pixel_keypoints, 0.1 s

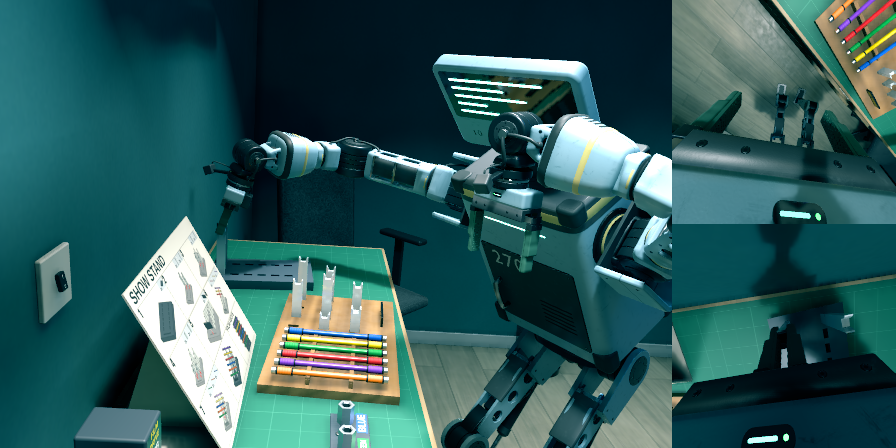R -299 12 1571, -40 89 22, -9 -27 96, 9. L 281 52 1045, -6 96 27, -52 -26 81, 110. Base. Camera 601, 6 -96 -27

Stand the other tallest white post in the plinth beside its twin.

R401445501384509503385506498 L670442500 B500500500
